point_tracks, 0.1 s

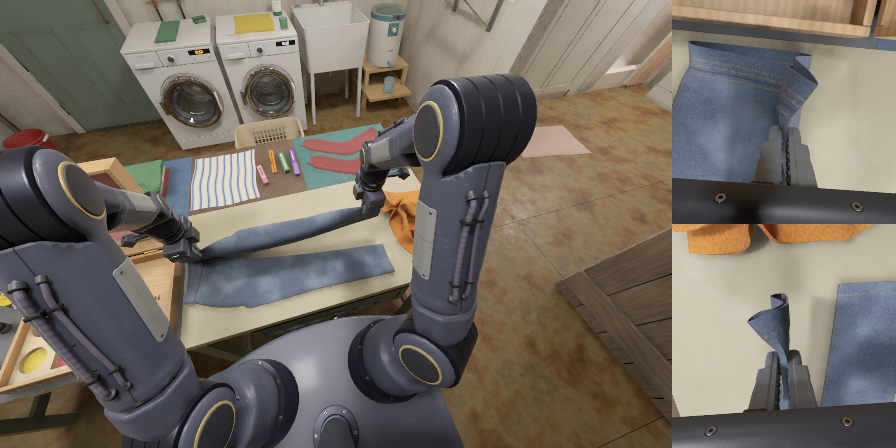R 92 -50 755, -2 49 87, 29 84 -46, 7. L -409 84 707, -2 50 87, -28 -84 47, 4. Base. Head -16 56. Camera 1556, 0 -56 -83
0: (370.2, 182.5, 0.651)
1: (363.0, 203.5, 0.762)
2: (365.9, 210.4, 0.749)
10: (172.2, 232.9, 0.603)
11: (195.2, 248.2, 0.712)
12: (195.3, 255.5, 0.701)
base: (0.000, 0.000, 0.000)
head: (-0.282, 0.971)

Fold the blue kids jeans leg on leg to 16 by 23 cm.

0: (373.9, 191.9, 0.640)
1: (365.3, 210.0, 0.753)
2: (368.2, 217.2, 0.742)
10: (171.5, 241.4, 0.592)
11: (194.8, 253.9, 0.703)
12: (195.1, 260.3, 0.695)
